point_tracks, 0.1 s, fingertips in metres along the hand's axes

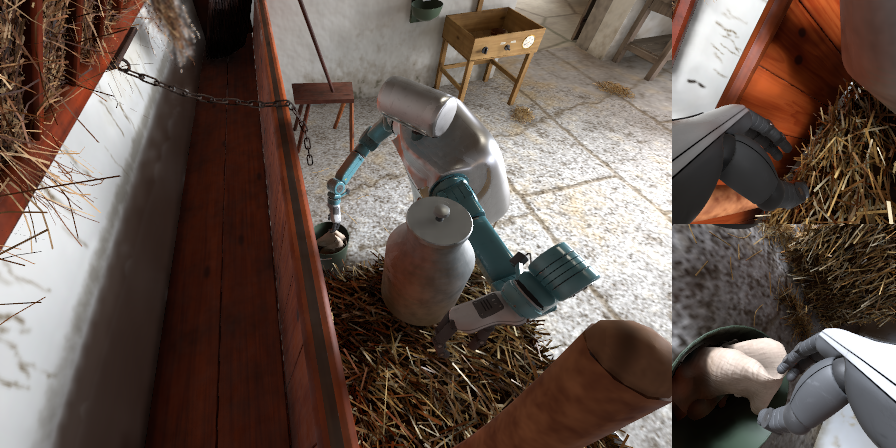R -26 -1 1666, -32 45 83, 23 89 -40, 49, tips 15 16 124, 21 80 126, 4 80 125. L 228 225 596, -4 82 57, 99 -3 11, 42, tips 15 -19 124, 21 -75 125, 4 -76 125. Camera 1588, -5 -64 -77
0: (337.5, 211.8, 1.566)
1: (328.5, 217.0, 1.680)
2: (331.5, 228.9, 1.652)
3 thumb: (0.015, 0.016, 0.124)
4 index: (0.021, 0.080, 0.126)
5 middle: (0.004, 0.080, 0.125)
10: (476.8, 300.4, 0.527)
11: (473.6, 343.1, 0.599)
12: (442.0, 345.4, 0.592)
13 thumb: (0.015, -0.019, 0.124)
14 index: (0.021, -0.075, 0.125)
15 middle: (0.004, -0.076, 0.125)

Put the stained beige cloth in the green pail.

0: (338.4, 202.5, 1.528)
1: (329.3, 208.8, 1.641)
2: (332.3, 220.5, 1.614)
3 thumb: (0.015, 0.015, 0.124)
4 index: (0.021, 0.079, 0.126)
5 middle: (0.005, 0.077, 0.126)
15 middle: (0.004, -0.075, 0.125)
